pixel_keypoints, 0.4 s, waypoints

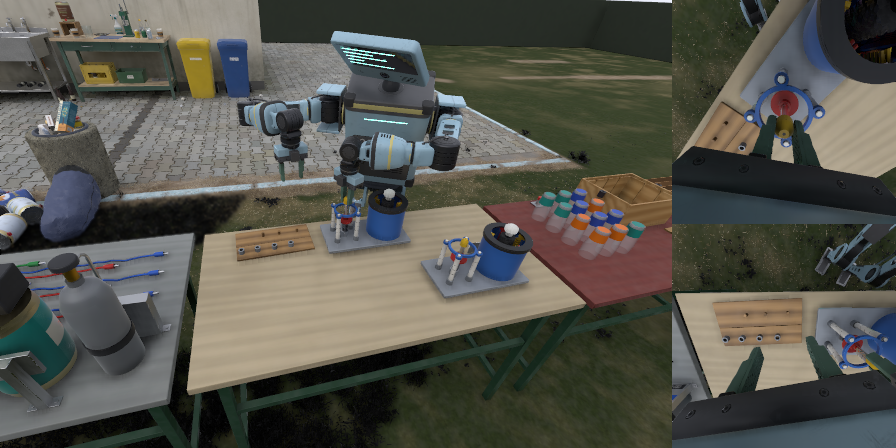R -165 -179 1174, -5 81 59, 89 -23 39, 60. L 41 -93 1205, -5 80 60, 67 47 -57, 23. Base. Camera 833, 4 -80 -59

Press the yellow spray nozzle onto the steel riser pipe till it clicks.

R454382499445430500465425500 L512424504510467509508464499 B500500500
